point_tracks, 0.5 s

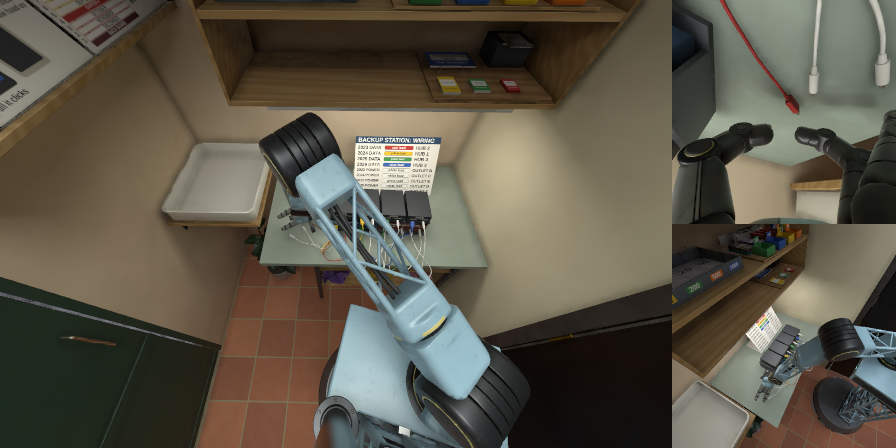R -144 -49 1158, -7 7 99, -93 34 -9, 26, tips 0 -25 158, 30 125 157, 0 24 160, -30 123 158. Base. Camera 998, 0 -55 -83
0: (304.1, 210.0, 1.038)
1: (309.9, 211.5, 1.160)
2: (301.1, 214.6, 1.156)
3: (0.000, -0.025, 0.158)
4: (0.030, 0.125, 0.157)
5: (0.000, 0.024, 0.160)
6: (-0.030, 0.123, 0.158)
base: (0.000, 0.000, 0.000)

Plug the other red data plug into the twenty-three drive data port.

0: (310.0, 213.0, 1.045)
1: (310.6, 213.4, 1.167)
2: (301.7, 215.7, 1.155)
5: (0.000, 0.023, 0.160)
6: (-0.030, 0.125, 0.156)
